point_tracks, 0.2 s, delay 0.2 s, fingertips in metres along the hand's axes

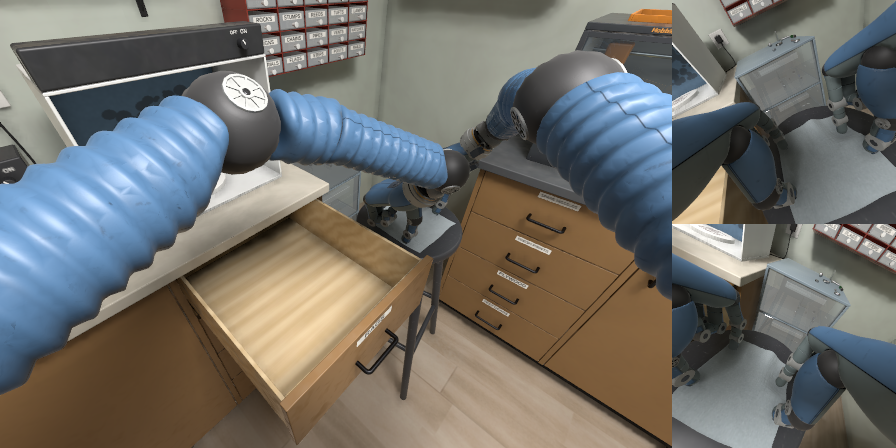R 283 -69 952, -7 84 53, -70 -42 58, 27, tips 21 29 198, 36 91 203, 11 72 101, -19 69 90. L 167 10 862, 11 69 71, 70 46 -55, 47, tips 21 -24 197, 37 -125 200, 11 -70 106, -18 -66 93. Camera 1325, 0 -77 -64
0: (431.2, 166.6, 0.888)
1: (428.6, 204.4, 0.938)
2: (416.1, 198.9, 0.965)
3 thumb: (0.021, 0.029, 0.198)
4 index: (0.036, 0.091, 0.203)
5 middle: (0.011, 0.072, 0.101)
6 ring: (-0.019, 0.069, 0.090)
10: (393.3, 195.2, 0.777)
11: (401.3, 231.7, 0.843)
12: (382.9, 221.1, 0.881)
13 thumb: (0.021, -0.024, 0.197)
14 index: (0.037, -0.125, 0.200)
15 middle: (0.011, -0.070, 0.106)
16 ring: (-0.018, -0.066, 0.093)

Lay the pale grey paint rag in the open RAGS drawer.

0: (427.7, 166.1, 0.896)
1: (425.9, 203.8, 0.944)
2: (413.1, 198.4, 0.973)
4 index: (0.036, 0.095, 0.204)
10: (393.9, 196.1, 0.777)
11: (398.9, 230.8, 0.850)
12: (386.1, 223.4, 0.875)
13 thumb: (0.020, -0.035, 0.198)
14 index: (0.036, -0.126, 0.200)
16 ring: (-0.018, -0.066, 0.094)
